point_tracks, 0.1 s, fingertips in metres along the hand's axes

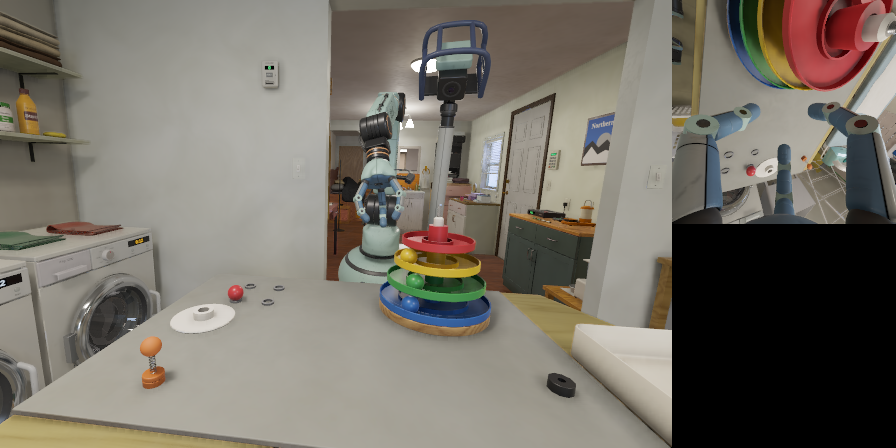R 112 -15 737, 1 96 -28, -25 -26 -93, 62, tips 0 -39 146, 34 20 147, -33 20 147. Base. Camera 321, 2 -99 -17
0: (377.7, 172.2, 0.770)
1: (382.2, 221.3, 0.775)
2: (378.4, 211.9, 0.699)
3 thumb: (0.000, -0.039, 0.146)
4 index: (0.034, 0.020, 0.147)
5 middle: (-0.033, 0.020, 0.147)
base: (0.000, 0.000, 0.000)

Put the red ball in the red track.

0: (358.9, 178.1, 0.776)
1: (364.9, 226.7, 0.776)
2: (354.0, 217.4, 0.704)
5 middle: (-0.034, 0.020, 0.147)
